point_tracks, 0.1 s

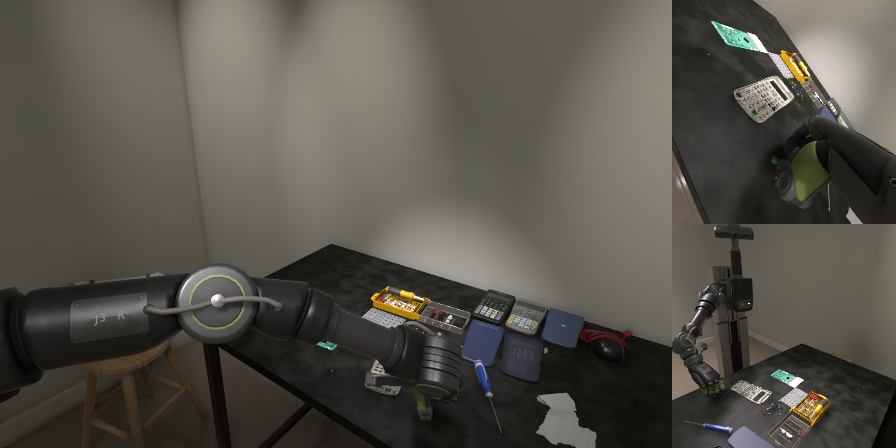R 163 332 683, 5 95 32, 30 -32 90, 6, tips 18 36 97, 21 65 96, 6 50 71, -12 46 64, -26 44 58. Camera 567, 0 -94 -35
0: (427.9, 351.8, 0.645)
1: (425.2, 413.3, 0.671)
2: (426.5, 402.5, 0.694)
3: (0.018, 0.036, 0.097)
4: (0.021, 0.065, 0.096)
5: (0.006, 0.050, 0.071)
6: (-0.012, 0.046, 0.064)
7: (-0.026, 0.044, 0.058)

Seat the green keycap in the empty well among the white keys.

0: (427.4, 353.3, 0.646)
1: (424.7, 414.6, 0.673)
2: (425.9, 404.0, 0.696)
3: (0.019, 0.036, 0.097)
5: (0.006, 0.050, 0.070)
